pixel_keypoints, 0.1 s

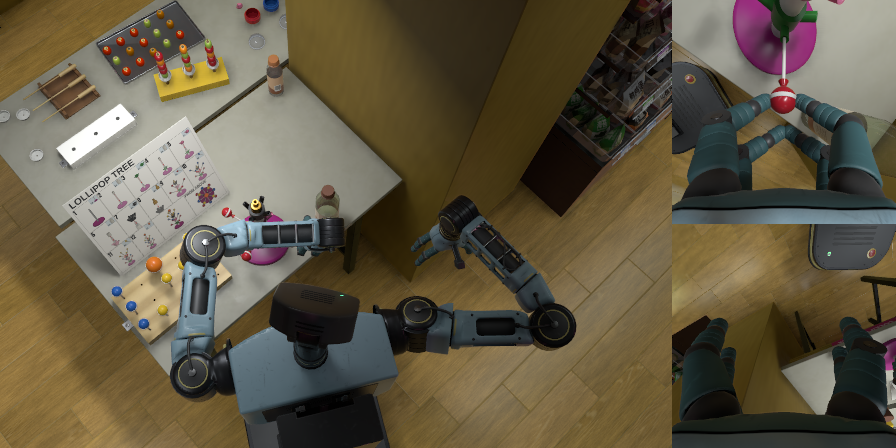R 263 63 1765, -3 38 93, -97 21 -12, 112, tips 19 -66 131, 19 66 131, -19 66 131, -19 -66 131. L -75 36 1883, -29 7 96, 18 -98 13, 19, tips 19 16 129, 19 -19 131, -19 -4 125, -19 6 126. Base. Camera 1897, 3 -37 -93

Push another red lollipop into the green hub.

R613510500629528500579545500r500500500 L482514503471512503469526504t499472486i501546466m500529478r500471478
